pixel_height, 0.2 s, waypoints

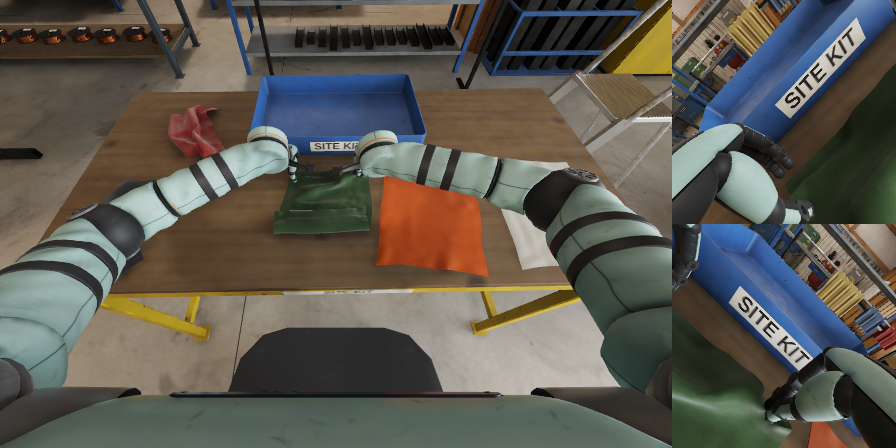R 59 515 474, -6 99 9, 0 -9 100, 0, tips 12 35 106, 18 40 105, 4 42 106. L -111 524 479, 4 100 4, -1 4 -100, 35, tips 13 -16 104, 18 -63 106, 3 -63 106. Base. Head 0 55. Camera 557, 0 86 52, 100 0 0

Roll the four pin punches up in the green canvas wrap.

R357171041500500500501t505536481i496480488m500487492 L295173024501500500499t500500500i500500500m499500500 B500500500
